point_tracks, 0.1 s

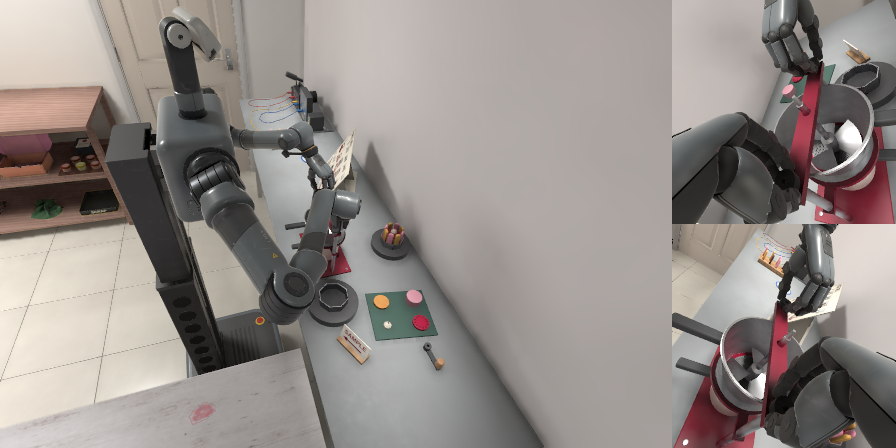R 0 14 1130, -8 72 69, 1 -69 73, 17, tips 20 31 123, 25 64 125, 6 66 125, -14 60 121. L -65 -130 1275, -8 72 69, -82 -44 36, 18, tips 18 -33 122, 25 -66 124, 6 -67 123, -14 -64 121. Base. Camera 1023, 8 -73 -68
0: (338.2, 199.7, 1.048)
1: (335.0, 230.8, 1.117)
2: (335.1, 223.2, 1.144)
3: (0.020, 0.031, 0.123)
4: (0.025, 0.064, 0.125)
5: (0.006, 0.066, 0.125)
6: (-0.014, 0.060, 0.121)
10: (319.4, 162.6, 1.192)
11: (314.0, 187.2, 1.282)
12: (321.9, 191.1, 1.268)
13: (0.018, -0.033, 0.122)
14: (0.025, -0.066, 0.124)
15: (0.006, -0.067, 0.123)
16: (-0.014, -0.064, 0.121)
base: (0.000, 0.000, 0.000)

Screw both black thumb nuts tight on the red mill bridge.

0: (340.1, 200.1, 1.048)
1: (336.6, 229.6, 1.122)
2: (337.2, 225.2, 1.138)
3: (0.021, 0.065, 0.107)
4: (0.023, 0.042, 0.116)
5: (0.006, 0.053, 0.120)
6: (-0.014, 0.059, 0.121)
10: (320.7, 163.1, 1.191)
11: (316.9, 188.4, 1.278)
12: (321.3, 191.0, 1.268)
13: (0.020, -0.065, 0.106)
14: (0.024, -0.048, 0.117)
15: (0.006, -0.059, 0.121)
